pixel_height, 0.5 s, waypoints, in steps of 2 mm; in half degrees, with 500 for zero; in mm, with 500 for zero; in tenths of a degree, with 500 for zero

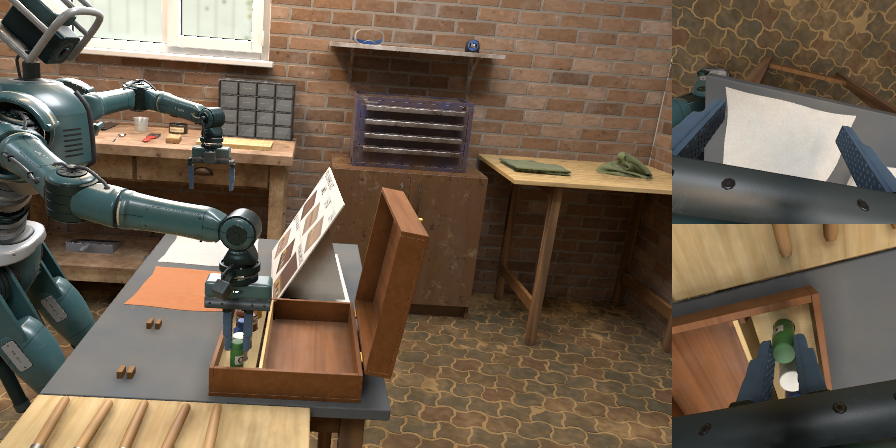R -136 519 990, 0 100 -1, -100 0 -3, 20. L -351 449 1864, 1 100 0, 100 -1 3, 110. Base. Camera 1404, 2 28 96, 100 -7 0

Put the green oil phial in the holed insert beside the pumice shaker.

R236346438500500500496 B500500500
